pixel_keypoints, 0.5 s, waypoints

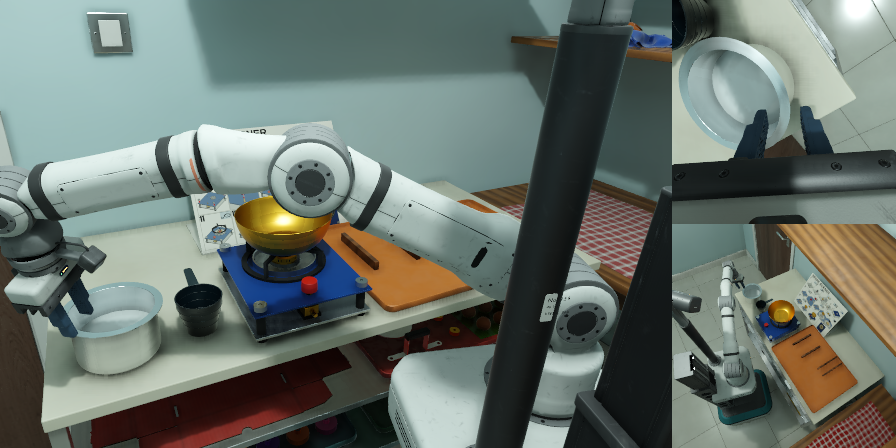R -395 143 745, 3 77 64, -16 64 -75, 34. Base. Camera 585, 3 -91 -42

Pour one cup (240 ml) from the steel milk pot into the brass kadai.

R219584535259643531240684533 B500500500
